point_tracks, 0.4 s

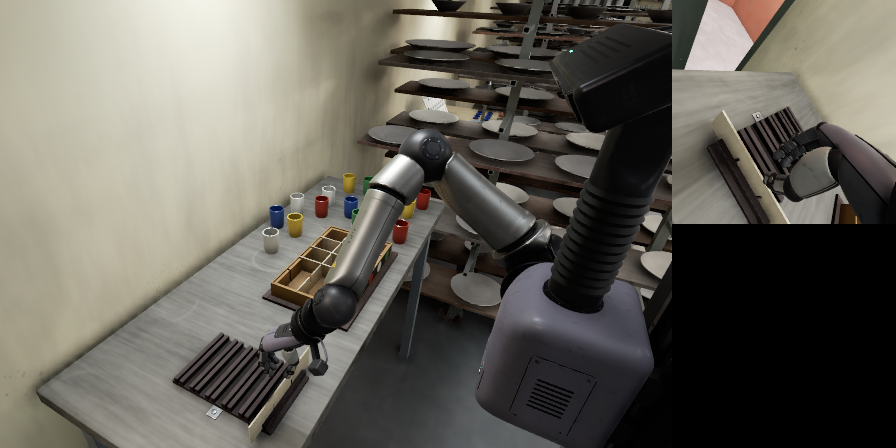R -105 272 730, -3 86 51, -97 -15 20, 17, tips 13 25 104, 18 54 105, 3 55 105, -10 54 102. Base. Camera 696, 4 -86 -50
0: (275.3, 322.8, 0.669)
1: (287.8, 372.7, 0.727)
2: (268.9, 368.2, 0.734)
3: (0.013, 0.025, 0.104)
4: (0.018, 0.054, 0.105)
5: (0.003, 0.055, 0.105)
6: (-0.010, 0.054, 0.102)
base: (0.000, 0.000, 0.000)

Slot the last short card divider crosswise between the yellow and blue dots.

0: (275.5, 325.8, 0.671)
1: (287.6, 375.6, 0.728)
2: (268.9, 371.1, 0.735)
4: (0.018, 0.055, 0.105)
